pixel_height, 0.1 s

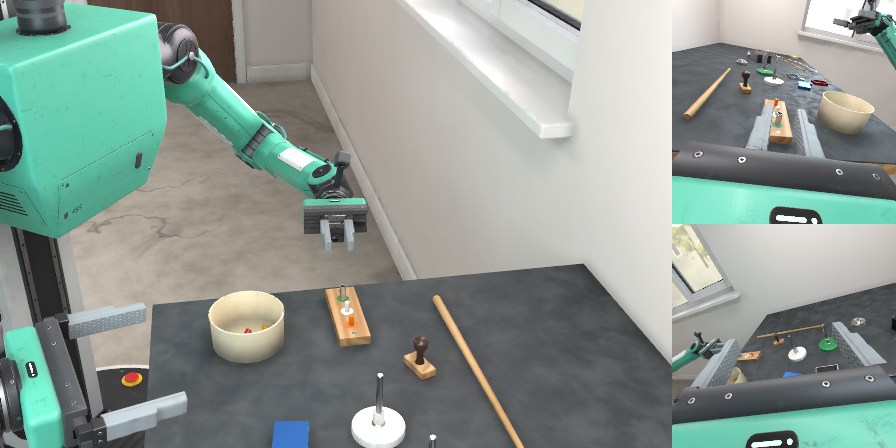R -174 463 581, 87 7 49, 47 21 -86, 110. L 5 650 1117, 7 0 -100, -100 -1 -7, 26. Camera 725, 0 48 88, 100 0 0

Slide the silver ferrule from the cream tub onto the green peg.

R151357262500500500500 L338231091500500500500
